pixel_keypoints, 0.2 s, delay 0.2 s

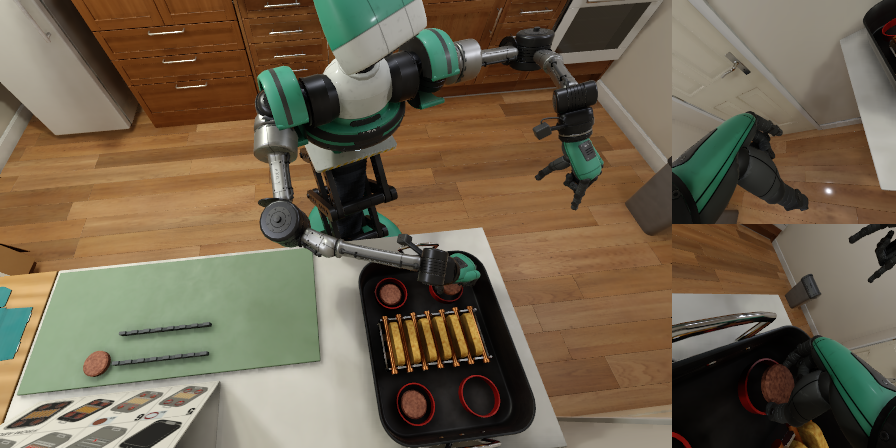R 293 149 823, 13 64 75, 81 -51 30, 35, tips 15 13 125, 15 81 126, 6 43 67, -10 41 61, -22 40 55. L 543 -82 785, 2 51 86, -53 -72 45, 63, tips 15 7 124, 15 -100 126, 6 -43 74, -10 -41 66, -21 -39 59. Base. Camera 846, -2 -51 -86

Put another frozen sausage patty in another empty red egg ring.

R619547515605595515617579512t500501500i500499500m500500501r500500500l500500499 L751398500706433498732464502t500500500i500500500m500500500r500500500l501500500 B500500500
